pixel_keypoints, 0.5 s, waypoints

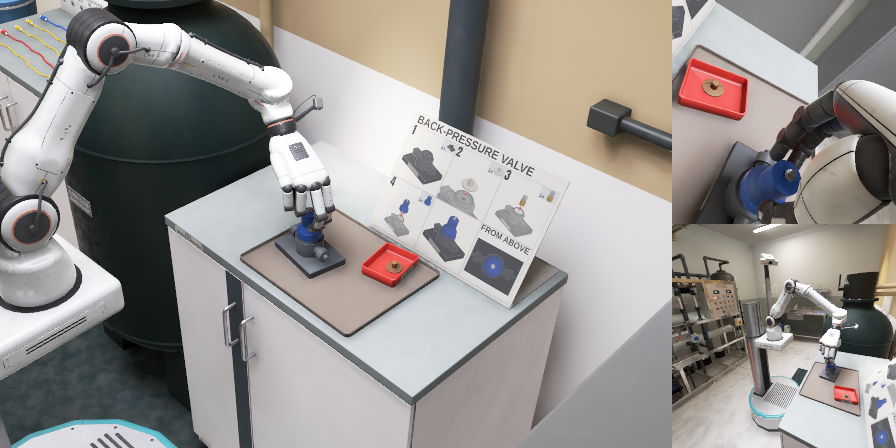R -59 -20 1856, -2 81 59, 52 51 -68, 44, tips 21 34 177, 34 100 178, 9 99 178, -14 57 94, -30 56 84. Camera 2055, 2 -81 -59

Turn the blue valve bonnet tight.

R471418500464485489480486511t502524495i498487498m500487497r500500497l501500497
